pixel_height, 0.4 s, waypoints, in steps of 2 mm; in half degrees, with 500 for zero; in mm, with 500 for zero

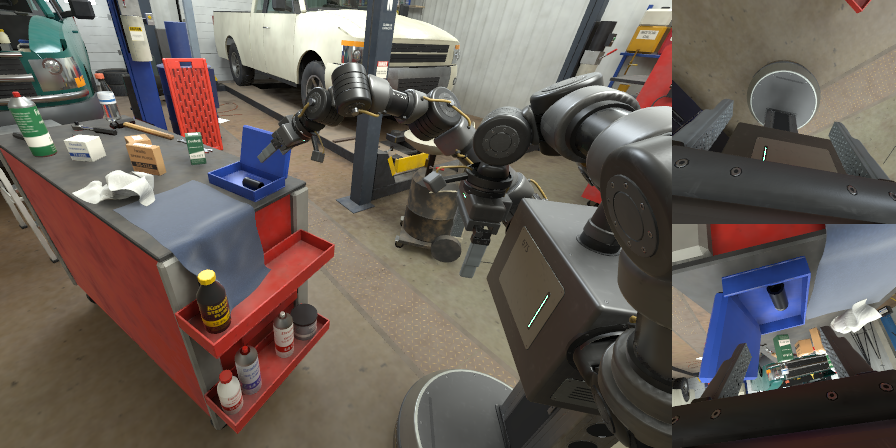R -152 298 789, -66 68 33, -49 -6 -87, 80. L 248 328 437, 0 100 0, 18 0 98, 110. Camera 1368, 3 55 84, 100 -5 0

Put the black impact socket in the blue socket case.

R273152536500500500500 L461248520
